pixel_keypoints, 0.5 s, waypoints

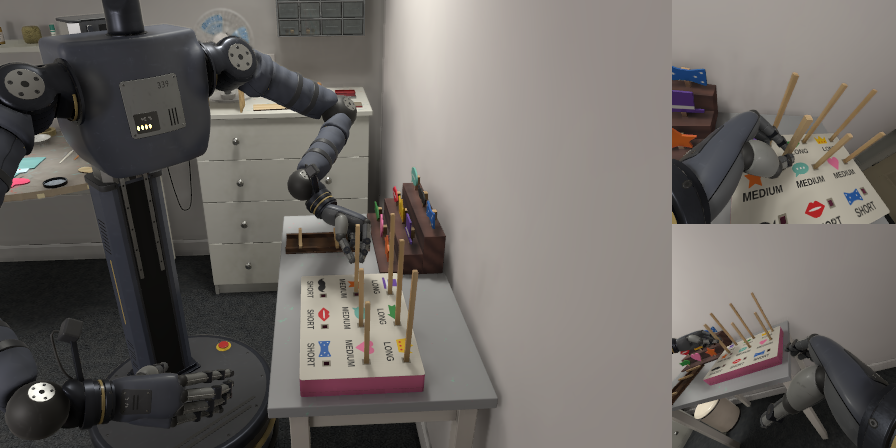R -224 234 844, 30 2 95, 95 5 -30, 96, tips 15 -12 123, 21 106 124, 4 106 125, -13 107 122, -28 104 102. L 44 71 1140, 7 89 -45, -100 5 -7, 0, tips 16 -38 124, 16 -56 126, 7 -45 63, -10 -43 56, -22 -42 50. Base. Camera 719, -1 -89 -46

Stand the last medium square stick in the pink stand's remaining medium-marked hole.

R309752500 L513484504515558505524557505t502488496i502512496m500501500r500500500l500500500 B501500500
